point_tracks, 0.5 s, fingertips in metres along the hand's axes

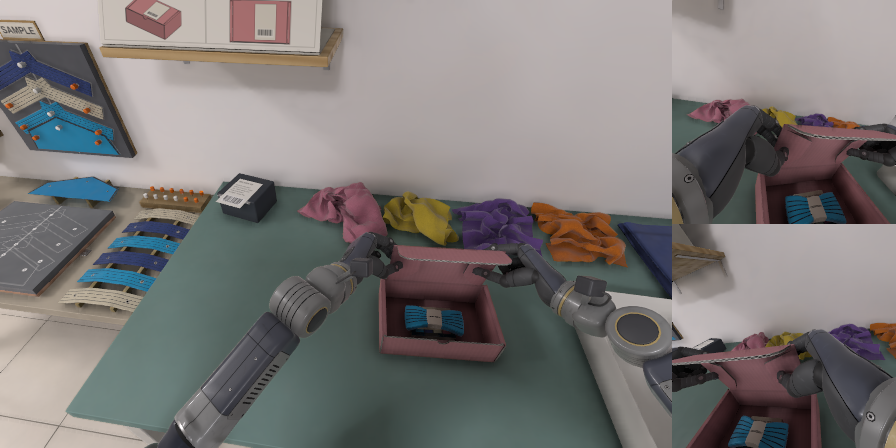R 268 83 623, -77 16 62, 25 -82 52, 1, tips 13 43 122, 24 58 125, 10 59 124, -10 43 56, -22 42 51. L 122 72 632, 83 27 49, 5 84 -54, 0, tips 10 -43 120, 20 -56 123, 0 -57 123, -10 -43 56, -22 -42 51. Base. Head 8 42. Camera 1421, 0 -74 -67
0: (552.7, 261.8, 0.548)
1: (477.5, 272.0, 0.617)
2: (477.8, 262.3, 0.628)
3 thumb: (0.013, 0.043, 0.122)
4 index: (0.024, 0.058, 0.125)
5 middle: (0.010, 0.059, 0.124)
6 ring: (-0.010, 0.043, 0.056)
7 little: (-0.022, 0.042, 0.051)
10: (348.1, 246.0, 0.573)
11: (399.8, 265.5, 0.627)
12: (398.1, 256.0, 0.638)
13 thumb: (0.010, -0.043, 0.120)
14 index: (0.020, -0.056, 0.123)
15 middle: (0.000, -0.057, 0.123)
16 ring: (-0.010, -0.043, 0.056)
17 little: (-0.022, -0.042, 0.051)
base: (0.000, 0.000, 0.000)
head: (0.140, 0.732)

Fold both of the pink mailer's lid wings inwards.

0: (557.1, 260.5, 0.552)
1: (481.9, 272.7, 0.618)
2: (481.8, 262.0, 0.630)
3 thumb: (0.013, 0.041, 0.122)
4 index: (0.024, 0.059, 0.125)
5 middle: (0.010, 0.061, 0.124)
6 ring: (-0.010, 0.043, 0.057)
7 little: (-0.021, 0.041, 0.052)
10: (341.1, 246.7, 0.576)
11: (393.3, 266.3, 0.629)
12: (391.7, 257.0, 0.640)
13 thumb: (0.010, -0.042, 0.120)
14 index: (0.020, -0.058, 0.123)
15 middle: (0.000, -0.058, 0.123)
16 ring: (-0.011, -0.043, 0.055)
head: (0.139, 0.731)
